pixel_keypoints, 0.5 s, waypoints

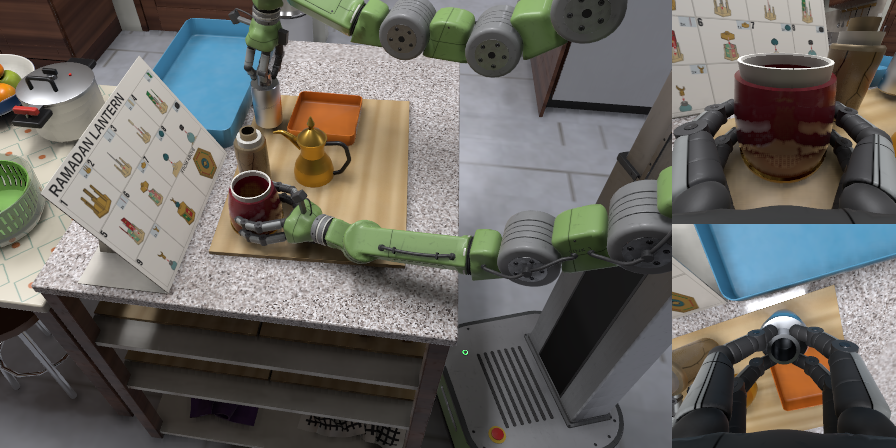R -172 -357 1273, -14 60 79, 38 -70 60, 12, tips 19 -14 146, 18 14 146, -18 14 146, -18 -14 146. L -162 -33 1133, -85 -27 45, 50 -66 57, 100, tips 18 58 148, 18 -58 147, -18 -59 147, -18 59 147. Base. Camera 879, -2 -66 -75

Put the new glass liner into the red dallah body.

R405171408403251417408244413t499511495i500483492m500483492r500518492 L470499500437453497409500504t500469499i501553491m501554493r500440490 B500500500
